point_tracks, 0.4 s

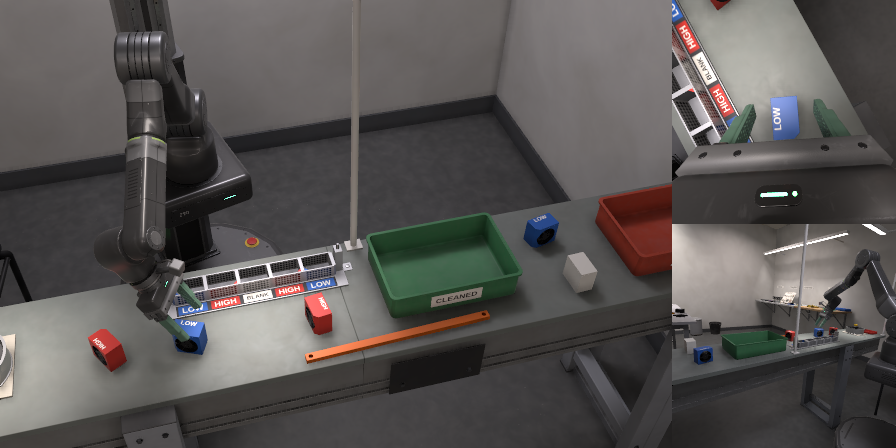R -306 198 1617, 50 68 54, -17 69 -71, 76. Base. Camera 2097, -1 -72 -69
0: (151.8, 281.3, 1.553)
1: (194.7, 300.8, 1.651)
2: (180.6, 336.6, 1.583)
base: (0.000, 0.000, 0.000)

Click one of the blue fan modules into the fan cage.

0: (141.4, 285.4, 1.566)
1: (192.1, 301.5, 1.653)
2: (177.9, 337.3, 1.585)
